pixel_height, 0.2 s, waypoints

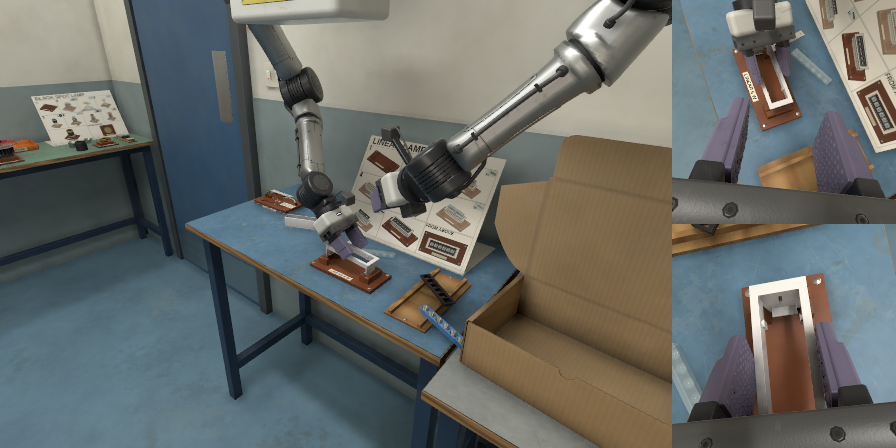R 38 453 827, 54 69 -48, -66 0 -75, 45. L 102 274 693, -29 57 77, 94 0 35, 50. Base. Camera 526, 0 42 91, 100 1 0

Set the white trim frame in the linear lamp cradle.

R352249069497500498494 B500500500
